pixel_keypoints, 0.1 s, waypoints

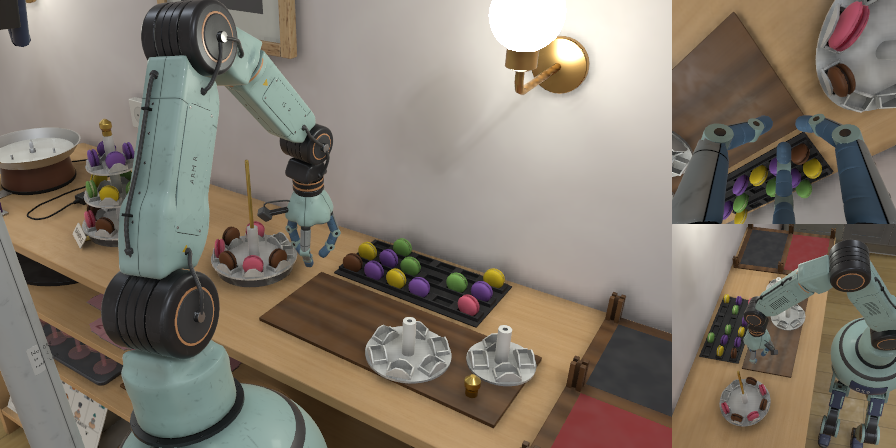R -50 60 1379, 2 84 55, 17 -54 82, 31, tips 0 -24 147, 21 12 147, -20 12 146. Base. Camera 1656, -1 -88 -48

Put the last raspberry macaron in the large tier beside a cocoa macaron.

R500473491498561489505538492t500500500i500499499m500500500 B500500501
